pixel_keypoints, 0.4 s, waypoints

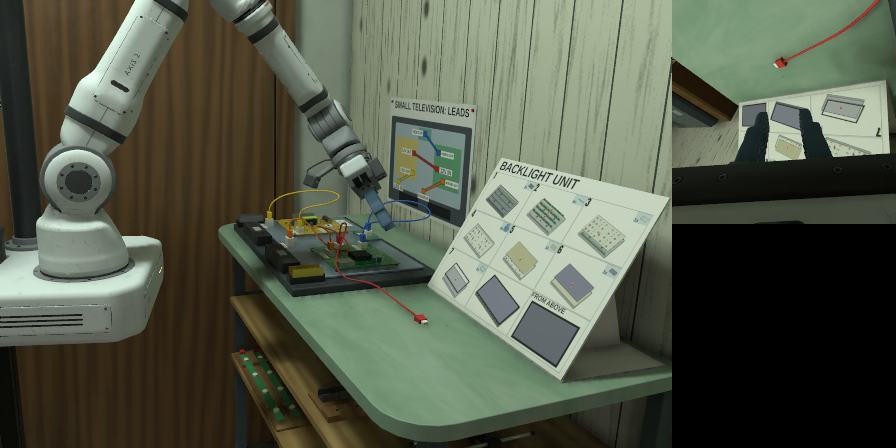R 92 -4 1144, 46 85 -23, 21 15 97, 31. Base. Camera 426, 2 -97 -24

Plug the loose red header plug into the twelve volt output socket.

R541430474556521477572518468 B500500500
